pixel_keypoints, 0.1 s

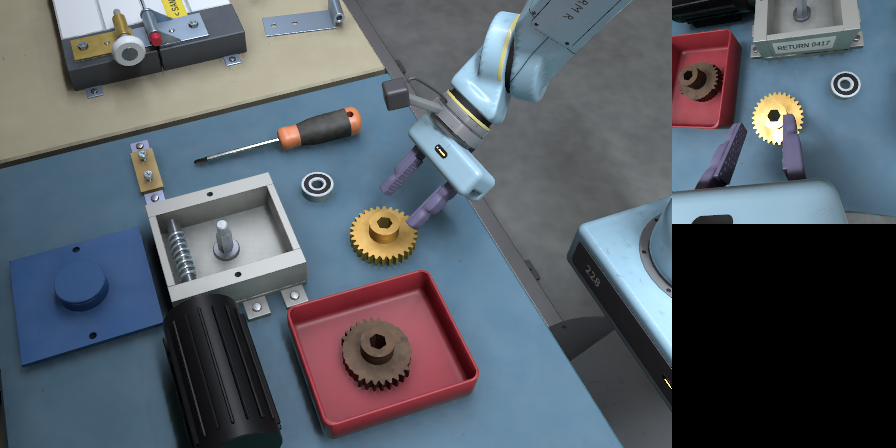R 66 -41 838, -66 70 29, -49 -69 54, 44. Camera 698, 0 -62 -78

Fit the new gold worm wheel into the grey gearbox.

R624339508
